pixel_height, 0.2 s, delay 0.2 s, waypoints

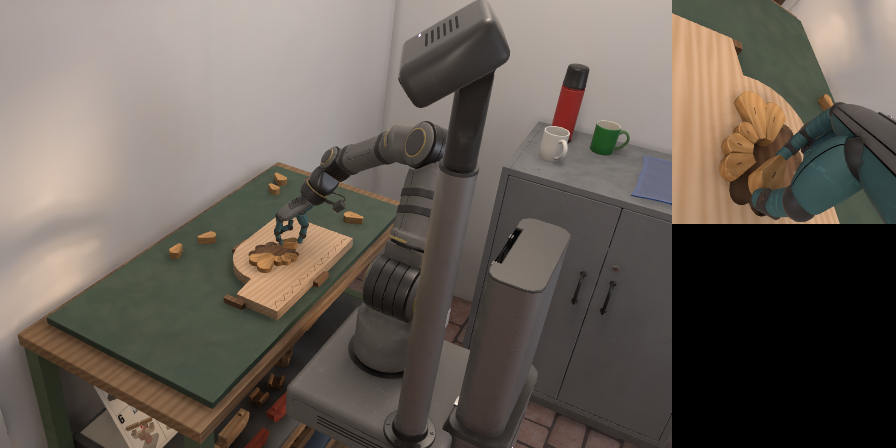R -50 865 1298, 0 100 1, -97 0 -22, 20, tips 13 17 104, 12 60 105, 5 38 54. Base. Camera 948, 4 53 85, 100 -7 0

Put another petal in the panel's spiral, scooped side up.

R289239083500501500485t500507499i502493499m500500500 B500500500
